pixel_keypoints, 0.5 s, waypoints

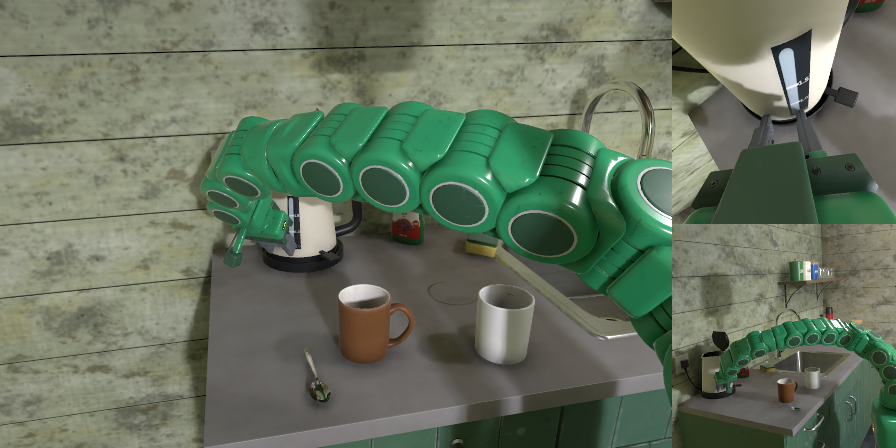R -112 45 1037, 25 44 86, 94 11 -33, 35. Camera 466, -2 -94 -35

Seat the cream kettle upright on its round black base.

R425490511435527510458532510
